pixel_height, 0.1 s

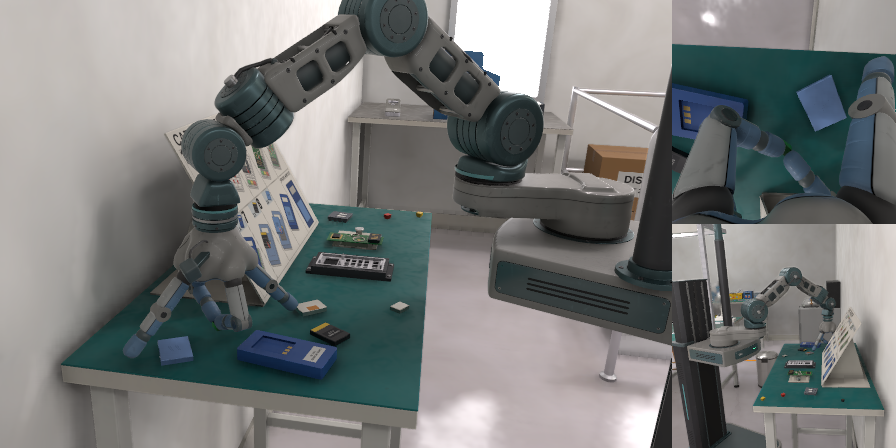R -152 418 755, 0 100 0, -61 0 79, 6, tips 0 -12 128, 121 0 141, 0 13 128, -121 0 141. Base. Camera 429, 1 32 95, 100 -3 0

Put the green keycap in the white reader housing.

R242320027500504500497t500501499i499500500m500499499r500500501 B500500500
